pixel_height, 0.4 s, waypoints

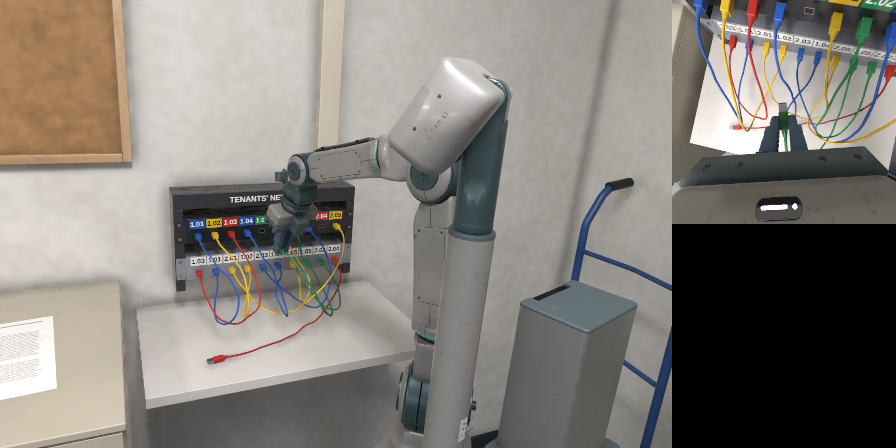R -108 424 1162, -27 91 32, 77 1 63, 13. Base. Camera 660, 2 30 96, 100 -5 0

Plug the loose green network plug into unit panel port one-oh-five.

R267230242501531500487 B500500500
